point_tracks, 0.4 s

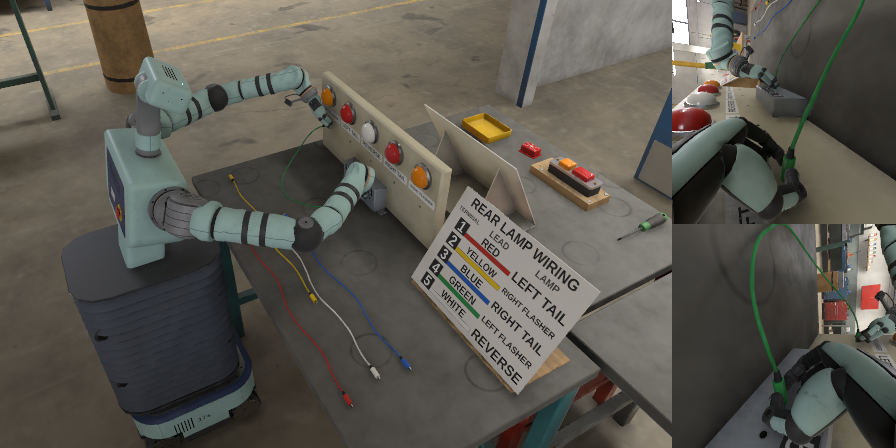R 86 -99 1749, 48 41 77, -61 -48 63, 1, tips 17 29 91, 15 48 91, 6 38 52. L -20 -349 1914, 55 50 67, -33 -61 72, 1, tips 18 -29 90, 16 -48 92, 5 -38 53. Base. Camera 1089, -1 -76 -65
0: (344.1, 174.7, 1.657)
1: (363.5, 194.1, 1.743)
2: (359.3, 191.1, 1.756)
3: (0.017, 0.029, 0.091)
4: (0.015, 0.048, 0.091)
5: (0.006, 0.038, 0.052)
10: (309.7, 102.8, 1.834)
11: (328.4, 123.2, 1.922)
12: (330.3, 126.1, 1.907)
13: (0.018, -0.029, 0.090)
14: (0.016, -0.048, 0.092)
15: (0.005, -0.038, 0.053)
base: (0.000, 0.000, 0.000)

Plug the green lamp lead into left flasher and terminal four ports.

0: (343.3, 174.8, 1.656)
1: (363.0, 194.4, 1.741)
2: (358.4, 191.1, 1.756)
3: (0.017, 0.027, 0.091)
4: (0.015, 0.050, 0.091)
10: (309.1, 102.8, 1.833)
11: (327.7, 123.2, 1.922)
12: (329.8, 126.3, 1.906)
13: (0.018, -0.027, 0.090)
14: (0.015, -0.049, 0.092)
